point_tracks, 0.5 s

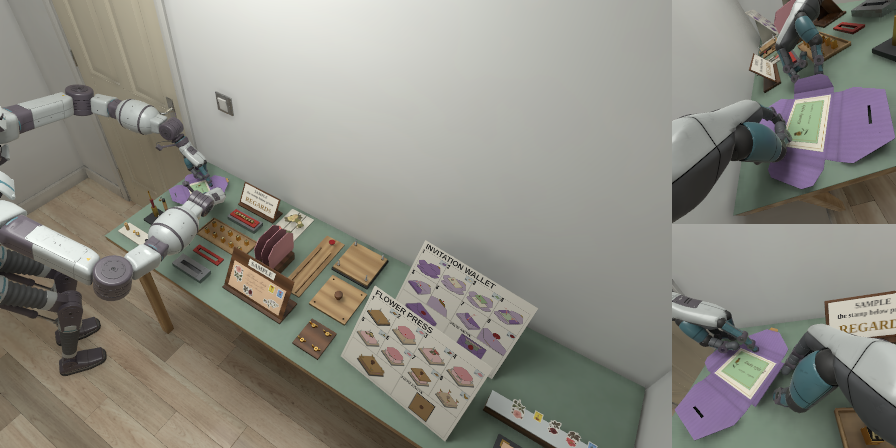R -570 -98 2025, -52 22 83, 72 -41 56, 14, tips 22 35 154, 22 85 156, 9 54 93. L -648 -223 2166, -2 69 73, -90 -32 28, 0, tips 45 -96 117, 40 -136 149, 8 -50 80. Base. Camera 1466, 4 -68 -73
0: (214.4, 193.6, 1.926)
1: (202.9, 202.4, 2.015)
2: (209.6, 199.5, 2.034)
3: (0.022, 0.035, 0.154)
4: (0.022, 0.085, 0.156)
5: (0.009, 0.054, 0.093)
10: (193.0, 155.8, 2.079)
11: (196.5, 175.3, 2.169)
12: (200.0, 176.6, 2.164)
13: (0.045, -0.096, 0.117)
14: (0.040, -0.136, 0.149)
15: (0.008, -0.050, 0.080)
base: (0.000, 0.000, 0.000)

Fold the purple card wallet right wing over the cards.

0: (207.8, 180.6, 1.947)
1: (201.3, 198.0, 2.031)
2: (207.8, 195.3, 2.051)
3: (0.022, 0.035, 0.153)
4: (0.023, 0.082, 0.155)
5: (0.008, 0.054, 0.093)
10: (193.4, 156.8, 2.080)
11: (196.5, 176.1, 2.171)
12: (199.9, 177.4, 2.166)
14: (0.042, -0.135, 0.150)
